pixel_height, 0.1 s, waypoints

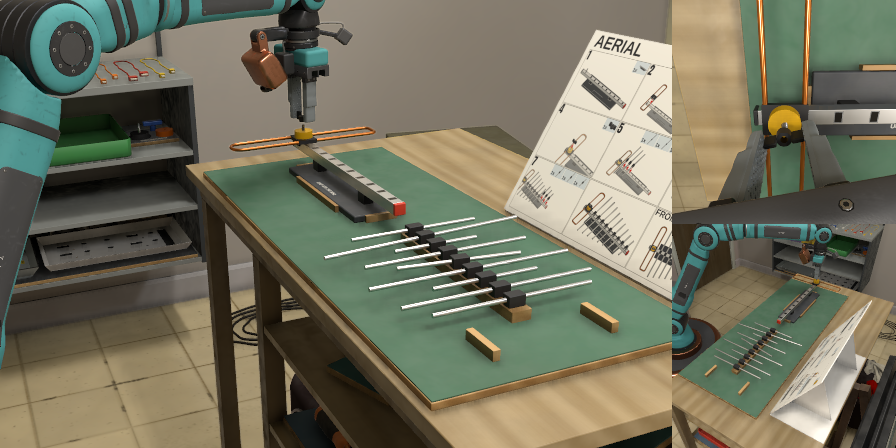R -71 392 1641, 0 100 0, 57 0 -82, 34. Base. Camera 502, -1 35 94, 100 3 0

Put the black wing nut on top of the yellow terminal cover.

R302113108500500500467 B500500500
